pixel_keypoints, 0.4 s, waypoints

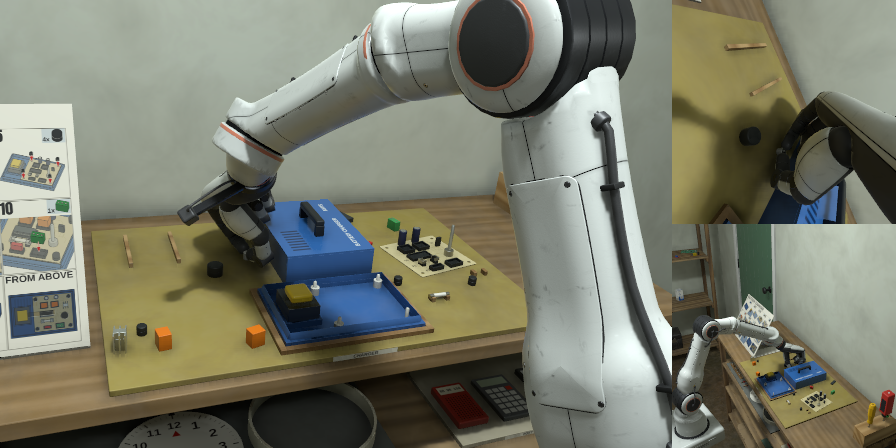R -132 51 1034, 24 76 60, -59 -38 71, 0, tips 24 51 154, 26 81 156, 9 62 96, -14 57 85, -30 57 77. Base. Camera 1310, 9 -91 -41

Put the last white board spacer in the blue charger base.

R391446495419539495413531495t500502499i500499499m500500500r499501499l501500500
